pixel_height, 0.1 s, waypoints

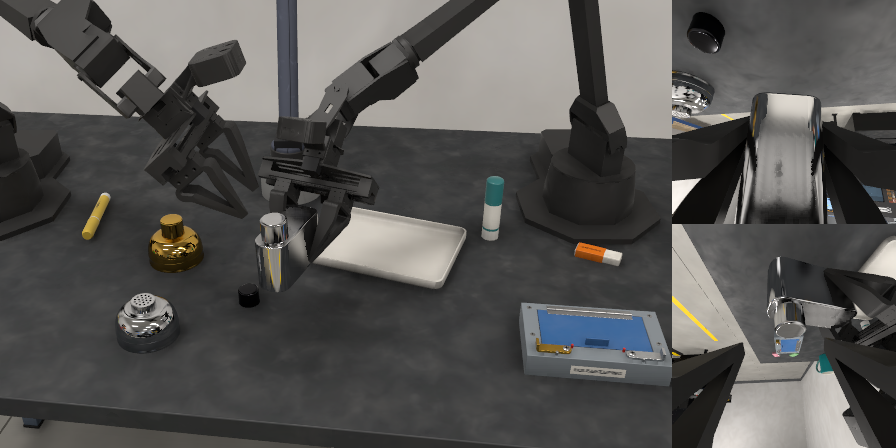R -107 397 729, 67 74 -7, 10 0 100, 60. L -56 502 777, -30 68 -67, 91 -1 -41, 39. Camera 602, -1 52 86, 100 2 0

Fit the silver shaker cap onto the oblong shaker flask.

R239186213501500501499 L297248101501499500496
